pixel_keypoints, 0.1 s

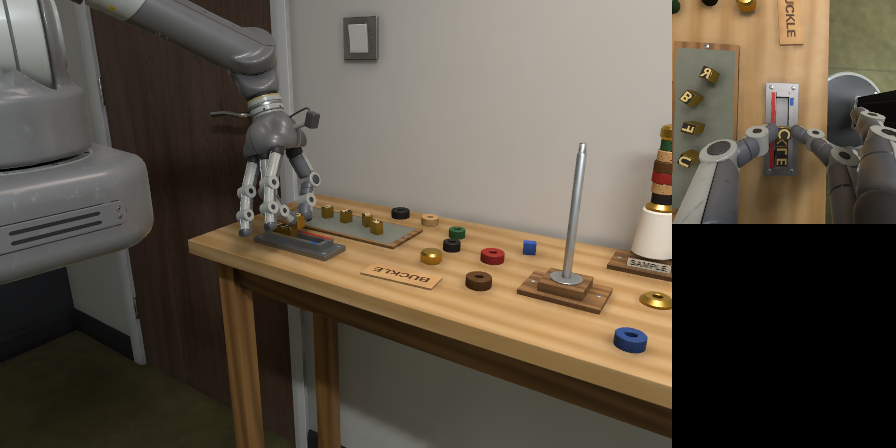R -69 -23 941, 28 96 4, -62 22 -75, 14, tips 0 -20 175, 30 96 176, 0 18 178, -30 98 175. Camera 348, -2 -95 -32

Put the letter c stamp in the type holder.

R442388502465483497457487508t500511496i500500500m500483493r500500500
